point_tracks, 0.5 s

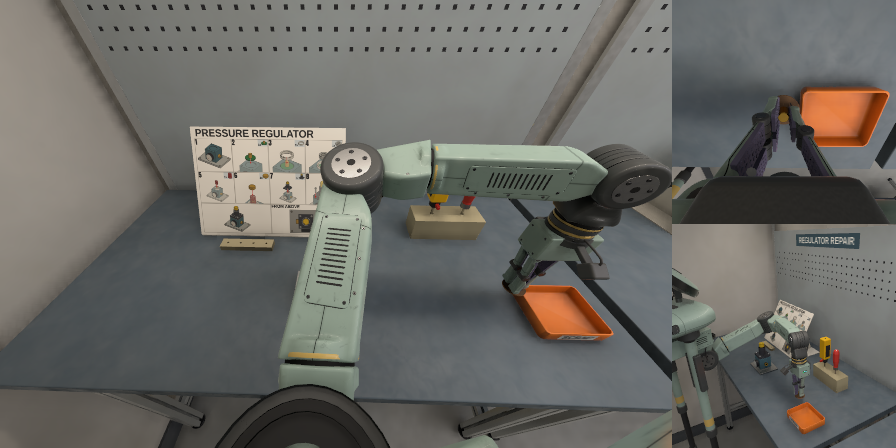R 383 118 478, -1 75 67, 100 2 -1, 12. Base. Camera 484, 0 -74 -67
0: (555.9, 239.1, 0.398)
1: (511.0, 279.1, 0.478)
2: (526.3, 279.5, 0.478)
base: (0.000, 0.000, 0.000)

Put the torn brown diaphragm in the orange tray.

0: (625.3, 258.0, 0.375)
1: (566.9, 296.5, 0.455)
2: (581.4, 296.8, 0.455)
